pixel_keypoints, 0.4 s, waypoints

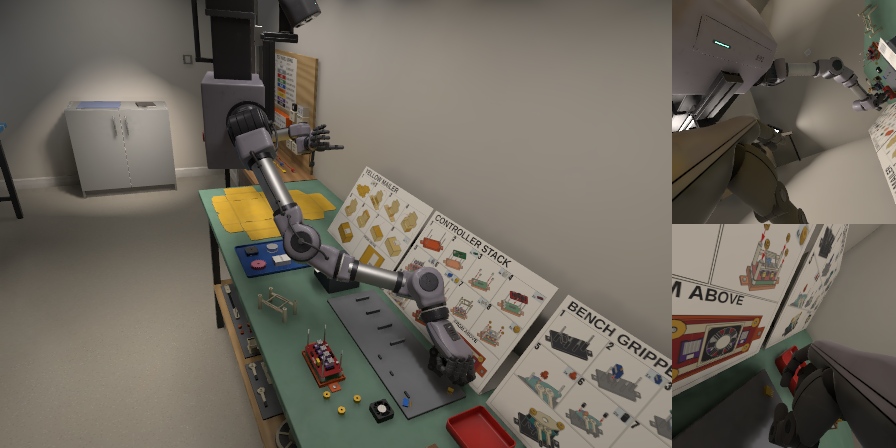R 249 356 885, -21 96 15, 69 26 -67, 11, tips 16 28 108, 22 63 109, 5 44 74, -11 40 66, -27 37 60. L -7 -301 1474, 88 9 -46, 46 4 89, 96, tips 15 12 123, 26 -105 124, 5 -106 125, -16 -106 122, -40 -102 103. Base. Camera 727, 7 -89 -44

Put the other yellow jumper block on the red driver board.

R623665500604735494614743500t500502500i500501500m500500501r500500501l500500499 L470380500t500500500i500500500m500500500 B500500500
